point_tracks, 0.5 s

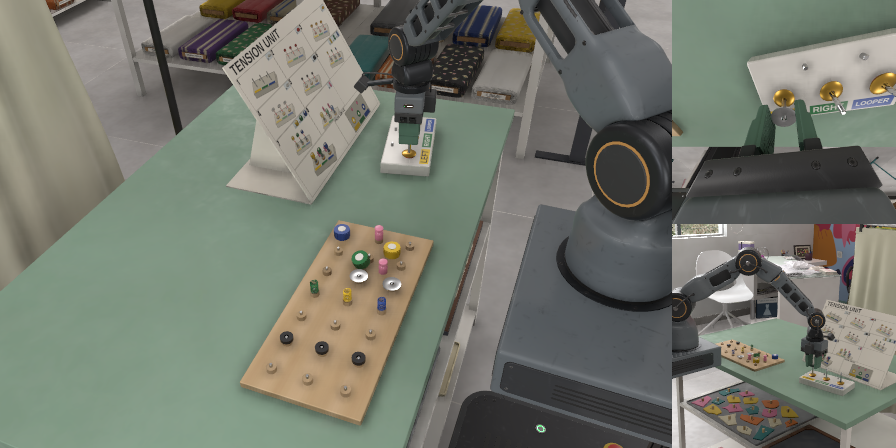R 148 -182 1198, 4 78 63, 19 -62 76, 27. Base. Camera 701, -4 -77 -63
0: (410.8, 77.1, 1.123)
1: (407.3, 138.6, 1.180)
2: (409.7, 126.7, 1.216)
base: (0.000, 0.000, 0.000)

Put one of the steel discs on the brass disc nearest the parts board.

0: (410.6, 92.3, 1.142)
1: (406.9, 153.5, 1.196)
2: (409.8, 138.5, 1.240)
